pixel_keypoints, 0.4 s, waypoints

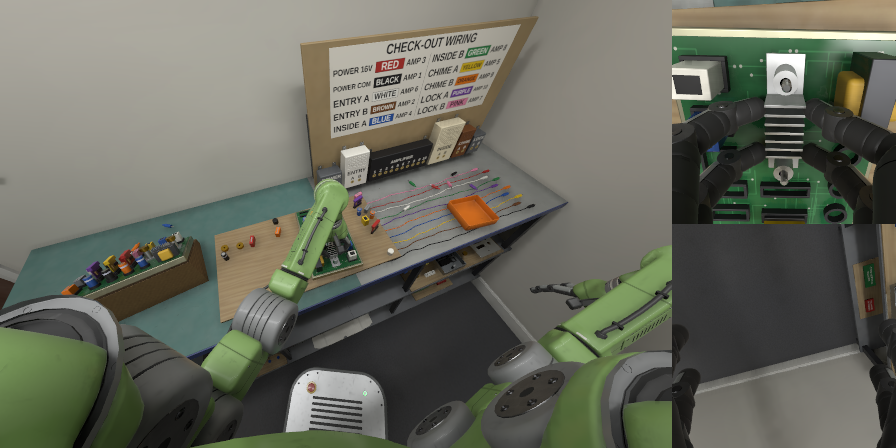R 565 233 560, 0 62 79, -12 -78 61, 126, tips 18 -74 147, 18 74 147, -18 74 147, -18 -74 147. L -13 85 759, 0 61 79, -96 23 -18, 25, tips 18 21 146, 18 -20 145, -18 -20 146, -18 21 146. Base. Camera 711, 0 -62 -79

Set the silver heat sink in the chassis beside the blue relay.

R769612500m500500500 L494498476487535477503528481t500502500i500498500m500498500r500500500 B500500500
